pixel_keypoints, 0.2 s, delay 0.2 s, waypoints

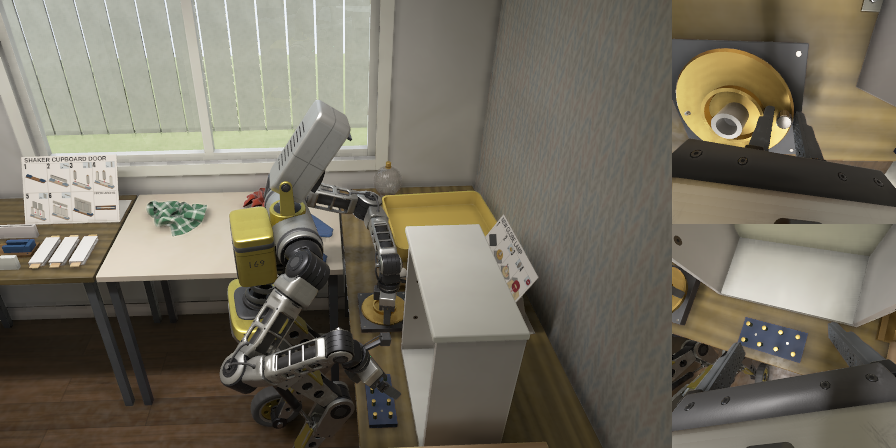R 115 383 1360, 51 53 68, 48 48 -73, 110. L 162 293 1715, 1 84 55, -17 54 -82, 26. Base. Camera 1231, -1 -84 -55

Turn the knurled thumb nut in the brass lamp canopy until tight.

R522701499531701500559754501 L552593500555642502545631497 B499500500
